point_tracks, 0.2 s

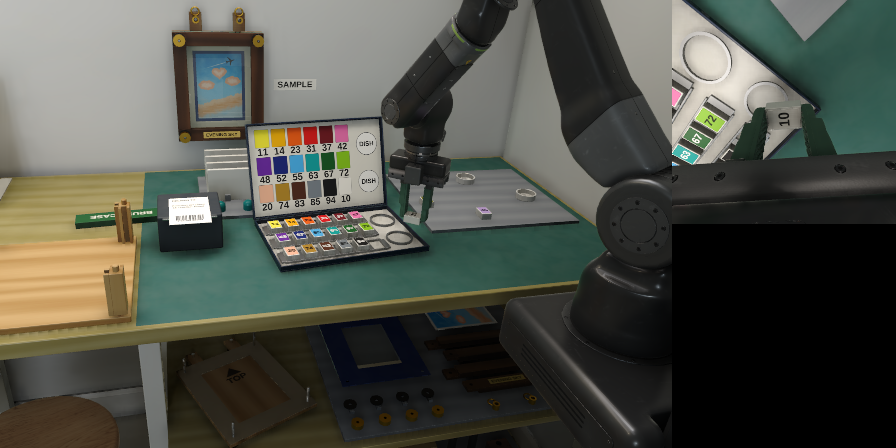R 158 -23 1216, -5 89 45, 91 23 -35, 33. Base. Camera 1382, 5 -89 -45
0: (419.8, 155.5, 1.162)
1: (400.8, 208.8, 1.225)
2: (425.7, 214.5, 1.207)
base: (0.000, 0.000, 0.000)

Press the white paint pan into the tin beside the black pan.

0: (401.1, 161.3, 1.150)
1: (391.5, 216.0, 1.210)
2: (399.0, 219.6, 1.197)
